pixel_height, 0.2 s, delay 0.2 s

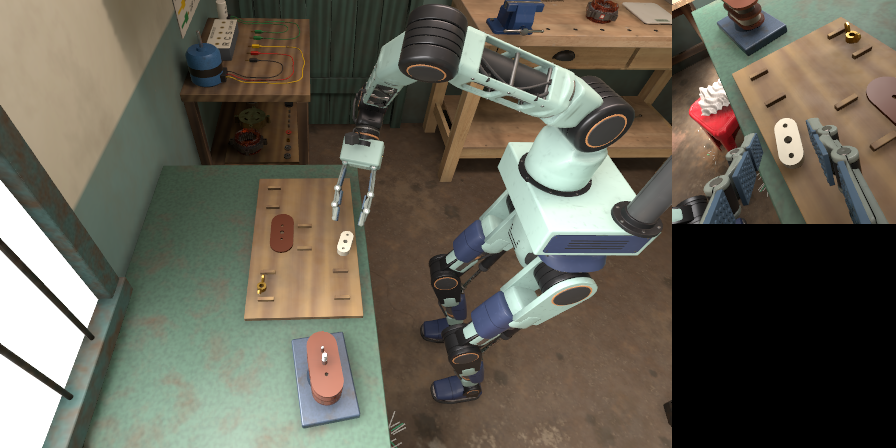R 57 724 650, -18 66 -73, -97 1 25, 51. Base. Camera 814, 3 76 65, 100 -3 0

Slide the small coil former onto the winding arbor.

R346228061499500499500 B500500500
